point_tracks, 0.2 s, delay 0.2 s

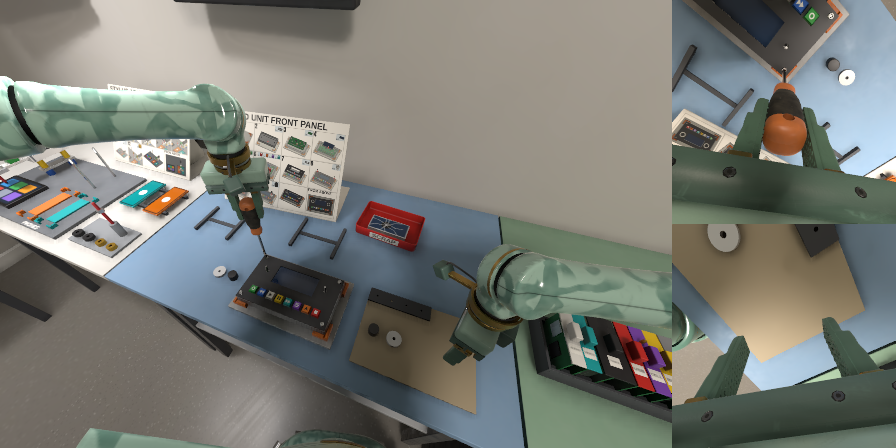R 232 216 451, 1 70 71, 64 -55 53, 73. L -187 -25 526, 0 69 72, -99 8 -8, 31. Base. Camera 572, 0 -69 -72
0: (487.0, 309.9, 0.365)
1: (448.9, 359.5, 0.426)
2: (467.2, 319.3, 0.476)
10: (232.7, 163.9, 0.439)
11: (237.7, 212.4, 0.524)
12: (261.5, 210.6, 0.528)
base: (0.000, 0.000, 0.000)

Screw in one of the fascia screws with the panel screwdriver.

0: (486.8, 309.7, 0.366)
1: (448.8, 359.3, 0.426)
2: (467.1, 319.2, 0.476)
10: (232.9, 165.6, 0.442)
11: (247.8, 210.2, 0.534)
12: (252.2, 214.9, 0.524)
base: (0.000, 0.000, -0.001)
